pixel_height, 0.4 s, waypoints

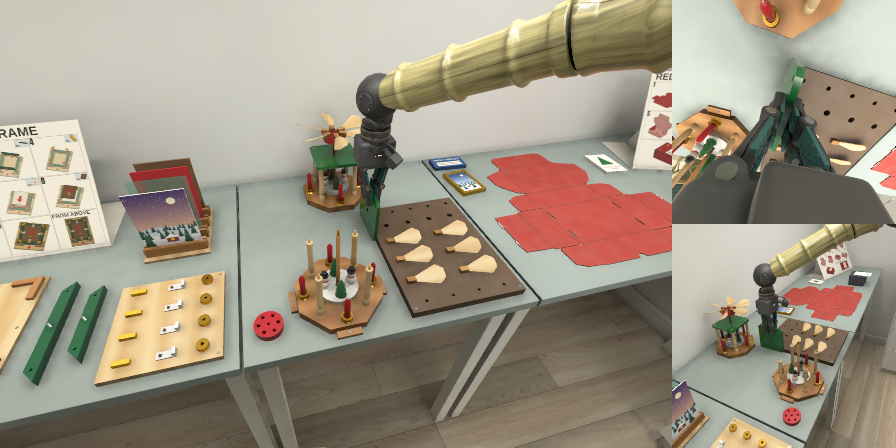R 84 463 644, 1 100 0, 97 -1 24, 8. Camera 575, 0 66 75, 100 0 0

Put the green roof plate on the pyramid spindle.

R372168191497500515492
